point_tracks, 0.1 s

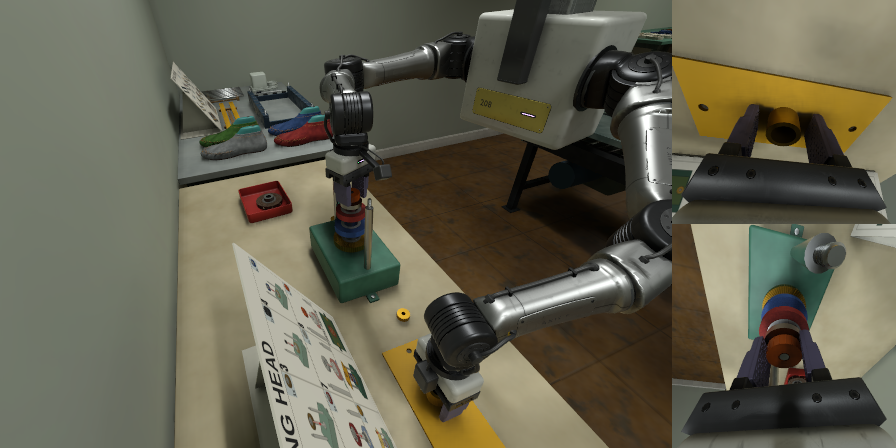R 33 -65 691, 4 80 60, -73 43 -53, 38. L 172 280 536, 4 80 60, 36 55 -76, 58. Base. Camera 572, -4 -80 -60
0: (349.8, 140.0, 0.620)
1: (359.5, 188.1, 0.707)
2: (340.7, 198.3, 0.676)
10: (450.6, 350.1, 0.464)
11: (452.4, 413.7, 0.506)
12: (424.3, 369.6, 0.565)
base: (0.000, 0.000, 0.000)

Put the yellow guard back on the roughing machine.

0: (349.5, 139.9, 0.619)
1: (353.6, 191.6, 0.696)
2: (346.3, 194.6, 0.687)
10: (450.2, 350.0, 0.465)
11: (452.1, 413.6, 0.507)
12: (424.1, 369.5, 0.566)
